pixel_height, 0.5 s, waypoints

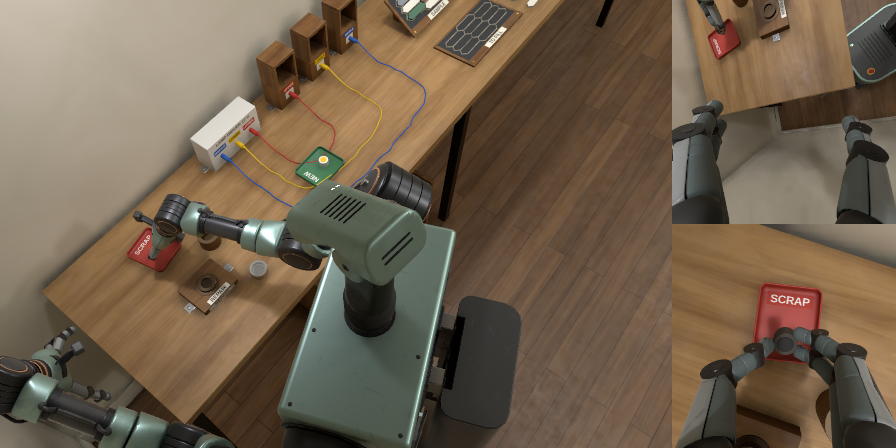R -530 1303 746, -45 88 17, 29 -3 96, 20, tips 0 -19 146, 12 18 147, -12 17 147. L -559 1115 368, 9 90 42, 58 30 -76, 126, tips 0 75 145, 12 -74 147, -12 -74 147. Base. Camera 1368, -5 85 52, 100 5 0

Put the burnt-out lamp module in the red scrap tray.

R156245036500506512486t500509497i500493498m500492497 L084364252 B500500500
